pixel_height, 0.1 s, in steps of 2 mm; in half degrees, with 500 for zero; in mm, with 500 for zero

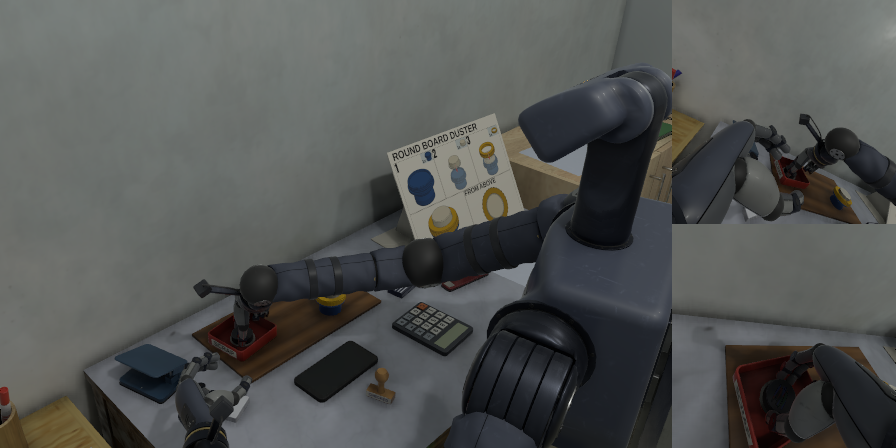R -185 889 1078, -14 99 -1, -14 -1 99, 40, tips 15 19 124, 24 74 125, 6 74 125, -10 42 56, -22 42 51. L -166 754 812, 43 21 88, 86 18 -47, 50, tips 15 -15 124, 24 -79 125, 6 -79 125, -10 -41 66, -21 -39 59. Camera 1678, 1 50 86, 100 -1 0

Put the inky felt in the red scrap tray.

R241331395500500500507t500495500i500505500m500505500r500499501l501500500 L227371462500500500501t500500500i500500500m500500500r500500500l500500500
